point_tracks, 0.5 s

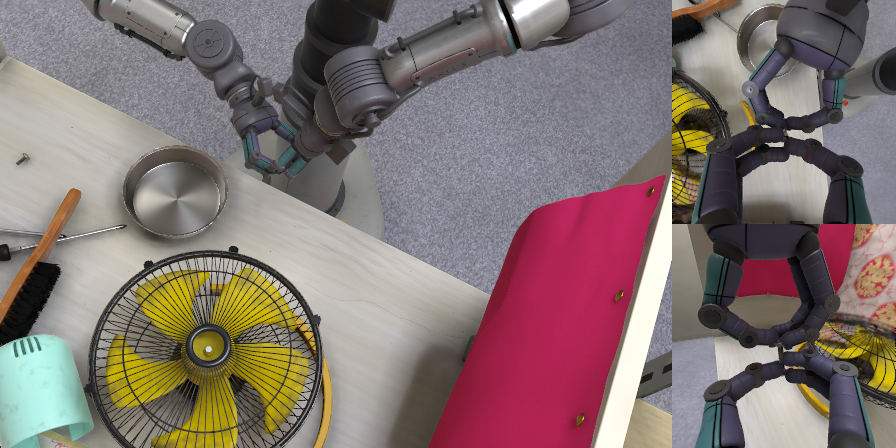R -59 -64 854, 52 85 -12, -74 37 -56, 0, tips 0 -6 84, 8 4 85, -8 5 85. L -50 -70 844, -43 37 82, 57 -59 57, 0, tips 0 6 84, 8 -6 85, -8 0 83. Camera 913, 15 -44 -89
0: (235.1, 85.7, 0.869)
1: (292.2, 166.3, 0.860)
2: (279.0, 171.9, 0.849)
3: (0.000, -0.006, 0.084)
4: (0.008, 0.004, 0.085)
5: (-0.008, 0.005, 0.085)
10: (336.8, 112.8, 0.745)
11: (297.1, 158.9, 0.849)
12: (286.8, 168.2, 0.838)
13: (0.000, 0.006, 0.084)
14: (0.008, -0.006, 0.085)
15: (-0.008, 0.000, 0.083)

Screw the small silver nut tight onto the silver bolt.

0: (235.6, 85.9, 0.869)
1: (292.7, 166.6, 0.860)
2: (279.5, 172.1, 0.849)
3: (0.000, 0.005, 0.073)
4: (0.008, -0.004, 0.081)
5: (-0.008, -0.008, 0.073)
10: (333.1, 112.5, 0.744)
11: (296.6, 166.8, 0.846)
12: (280.7, 160.7, 0.839)
13: (0.000, 0.004, 0.083)
14: (0.008, -0.002, 0.082)
15: (-0.008, -0.001, 0.083)
